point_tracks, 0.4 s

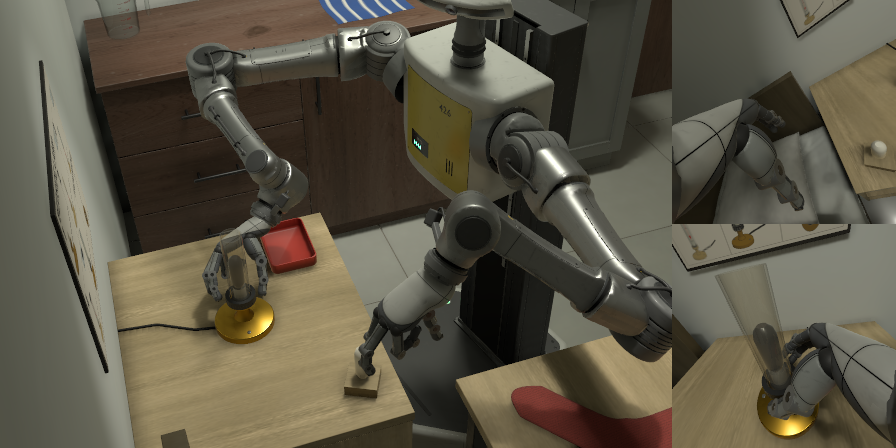R -188 131 1637, 10 99 -8, -99 10 -3, 69, tips 12 8 134, 26 93 136, 6 94 136, -11 43 71. L 100 188 1285, 5 76 65, 86 -36 36, 104, tips 9 10 133, 26 -112 135, 6 -113 135, -11 -44 72. Base. Camera 1228, -5 -76 -64
0: (232.8, 229.1, 1.646)
1: (261.4, 287.7, 1.638)
2: (215.8, 292.5, 1.635)
3: (0.012, 0.008, 0.134)
4: (0.026, 0.093, 0.136)
5: (0.006, 0.094, 0.136)
6: (-0.011, 0.043, 0.071)
10: (400.4, 289.9, 1.207)
11: (433.5, 329.2, 1.307)
12: (366.0, 362.3, 1.263)
13: (0.009, 0.010, 0.133)
14: (0.026, -0.112, 0.135)
15: (0.006, -0.113, 0.135)
16: (-0.011, -0.044, 0.072)
base: (0.000, 0.000, 0.000)

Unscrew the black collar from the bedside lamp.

0: (266.9, 236.5, 1.626)
1: (256.2, 302.0, 1.611)
2: (225.2, 281.5, 1.659)
10: (400.3, 290.3, 1.207)
11: (433.3, 329.6, 1.306)
12: (365.8, 362.7, 1.262)
